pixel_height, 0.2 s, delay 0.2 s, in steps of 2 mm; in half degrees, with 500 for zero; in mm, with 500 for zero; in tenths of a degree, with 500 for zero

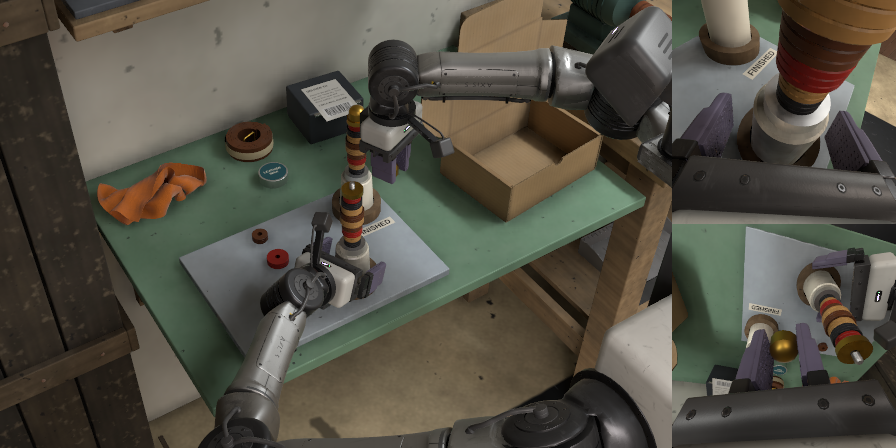R 72 958 1121, 0 100 0, -58 0 -82, 26. L 10 1127 1080, 52 35 78, 83 0 -56, 94. Base. Camera 1989, -1 69 72, 100 1 0

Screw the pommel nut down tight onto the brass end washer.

R357157539500479500474 L351260431501500500500 B500500500
